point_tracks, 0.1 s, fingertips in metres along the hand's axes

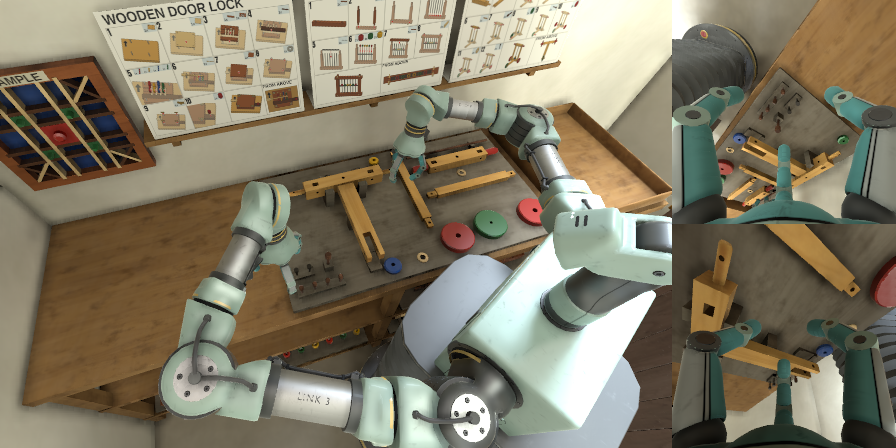R 207 -160 1080, -12 69 71, 34 70 -63, 60, tips 0 -38 147, 33 19 146, -33 19 147. L -127 102 783, -2 56 83, -100 -4 1, 100, tips 0 58 147, 50 -29 147, -50 -29 147. Base. Camera 1780, 2 -56 -83
0: (410.0, 140.4, 0.995)
1: (394.0, 165.5, 1.105)
2: (405.4, 180.7, 1.055)
3 thumb: (0.000, -0.038, 0.147)
4 index: (0.033, 0.019, 0.146)
5 middle: (-0.033, 0.019, 0.147)
10: (273.3, 239.8, 0.684)
11: (254.5, 265.7, 0.784)
12: (306.1, 268.1, 0.783)
13 thumb: (0.000, 0.058, 0.147)
14 index: (0.050, -0.029, 0.147)
15 middle: (-0.050, -0.029, 0.147)
base: (0.000, 0.000, 0.000)

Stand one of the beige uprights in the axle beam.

0: (415.3, 139.2, 1.005)
1: (400.3, 164.2, 1.117)
2: (407.1, 179.4, 1.062)
5 middle: (-0.032, 0.019, 0.147)
10: (273.3, 239.8, 0.684)
11: (254.4, 265.7, 0.784)
12: (306.2, 268.1, 0.783)
13 thumb: (0.000, 0.059, 0.147)
15 middle: (-0.051, -0.029, 0.147)
